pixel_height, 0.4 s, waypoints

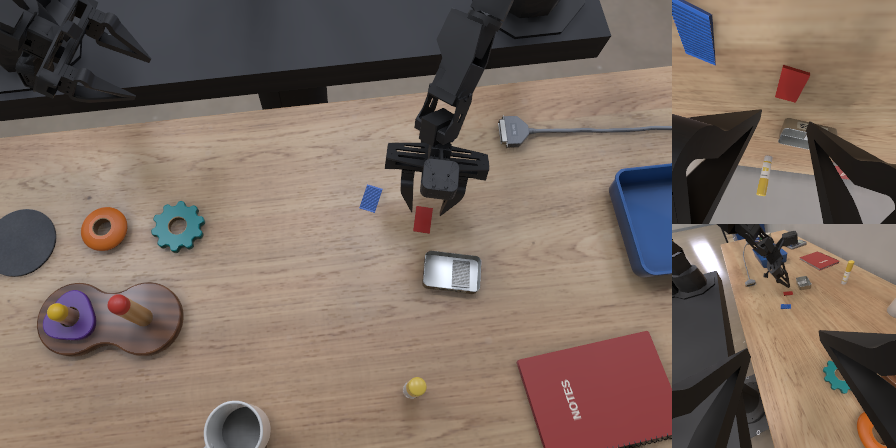R -297 654 454, 82 54 -20, -16 -13 -98, 66. L 124 836 324, -7 87 -49, 99 0 -15, 44. Camera 894, -2 94 34, 100 3 0

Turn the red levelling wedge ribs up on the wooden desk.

R133075240500500500500 L425215015501502501500
